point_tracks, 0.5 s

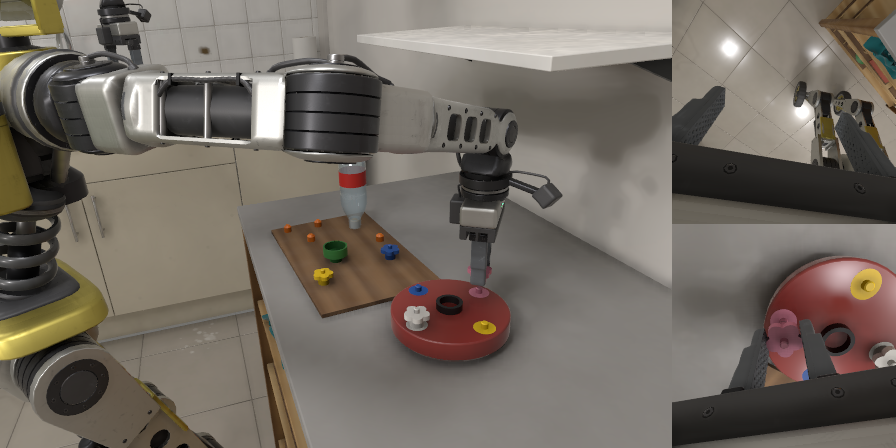R 214 68 748, 7 91 40, -39 39 -83, 31. L -500 -355 1215, 7 92 40, 73 23 -65, 110. Base. Camera 450, -7 -91 -40
0: (483.5, 193.3, 0.700)
1: (482.1, 261.2, 0.770)
2: (476.7, 277.6, 0.727)
10: (115.4, 22.0, 1.167)
11: (140.1, 76.7, 1.172)
12: (115.3, 74.5, 1.257)
base: (0.000, 0.000, 0.000)

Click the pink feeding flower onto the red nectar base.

0: (483.6, 203.1, 0.706)
1: (480.6, 274.6, 0.763)
2: (478.5, 281.0, 0.746)
